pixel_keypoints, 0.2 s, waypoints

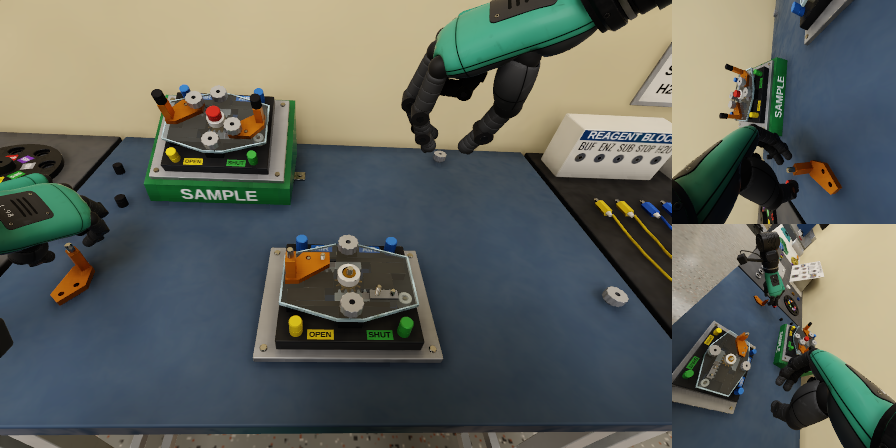R 111 -84 324, 0 52 85, -97 -22 13, 20, tips 15 29 125, 23 65 125, 7 64 125, -10 40 66, -21 39 59. L -340 26 416, -50 31 81, -60 55 -58, 30, tips 15 -24 124, 24 -68 125, 6 -69 125, -10 -40 66, -21 -39 60. Base. Head -16 32. Camera 379, 6 -73 -69

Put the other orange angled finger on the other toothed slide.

R724157582681366533641353543t500500500i500500500r500500500l500500500 L213481503214544508250515497t500498500i500501500m500501500r500499500l500500499 E499500
